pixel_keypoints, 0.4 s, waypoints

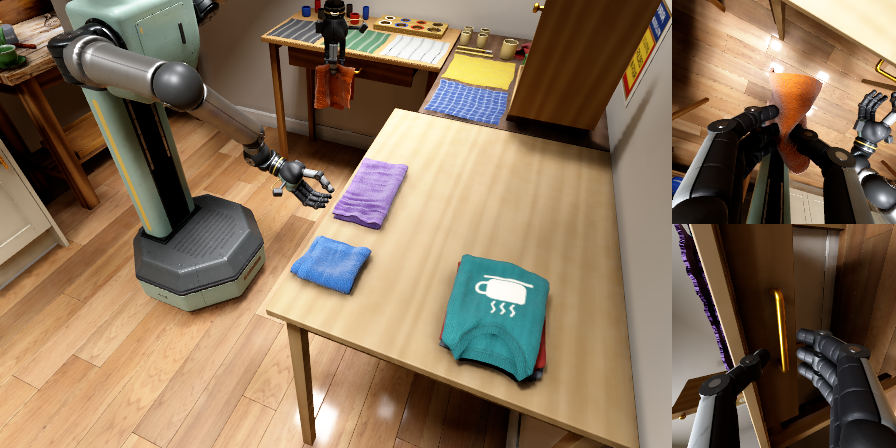R -29 -86 1193, 86 51 -1, -33 58 75, 30, tips 0 -25 145, 23 23 146, 0 23 147, -23 23 147. L -6 -479 1255, -1 71 70, -6 70 -71, 8, tips 0 15 146, 23 -15 146, 0 -11 147, -23 -14 146. Base. Camera 1508, 1 -72 -70

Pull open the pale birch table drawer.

R454423500t500500500i500500500m500500500r500500499 L497204499497267502497263497t500495499i500501500m500507497r500500500 B500500500
